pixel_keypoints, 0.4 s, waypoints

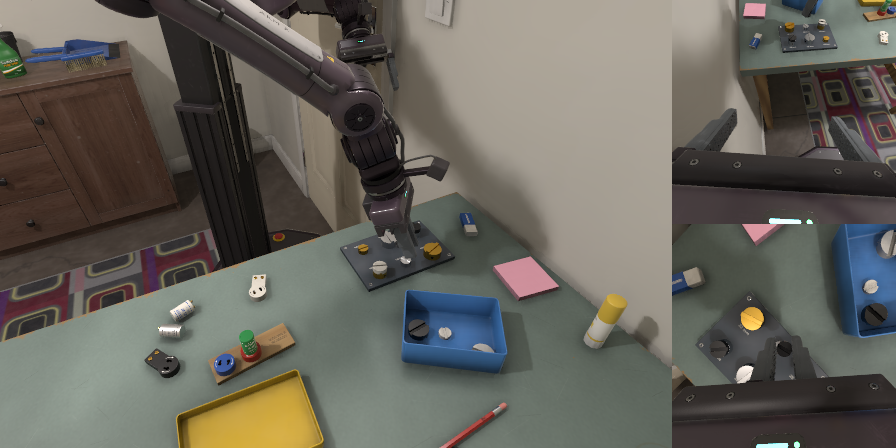R 128 38 706, 38 76 53, -24 63 -73, 18. L 81 -316 959, 22 96 -14, -97 21 -12, 110. Camera 548, -5 -77 -64

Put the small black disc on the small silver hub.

R550460522571530518571542536 L522228500507304500560290500
